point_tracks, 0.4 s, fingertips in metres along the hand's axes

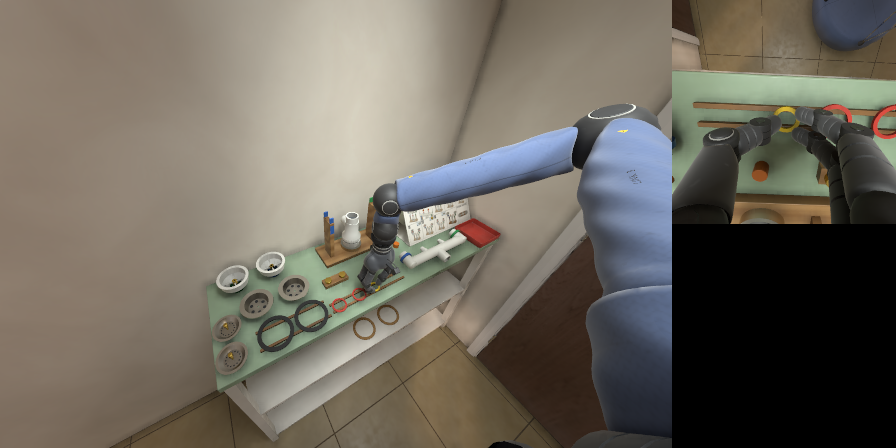R 147 217 828, 1 78 62, -89 30 -36, 15, tips 0 -15 177, 15 24 178, -15 22 178. Base. Head -8 38. Camera 715, 0 -79 -62
0: (378.4, 259.8, 0.753)
1: (378.5, 280.0, 0.834)
2: (370.7, 283.7, 0.821)
3 thumb: (0.000, -0.015, 0.177)
4 index: (0.015, 0.024, 0.178)
5 middle: (-0.015, 0.022, 0.178)
base: (0.000, 0.000, 0.000)
head: (-0.134, 0.663)

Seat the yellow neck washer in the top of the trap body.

0: (378.3, 259.8, 0.753)
1: (378.3, 280.0, 0.835)
2: (370.2, 283.8, 0.821)
3 thumb: (0.000, -0.019, 0.176)
4 index: (0.015, 0.023, 0.178)
5 middle: (-0.015, 0.022, 0.177)
head: (-0.132, 0.663)
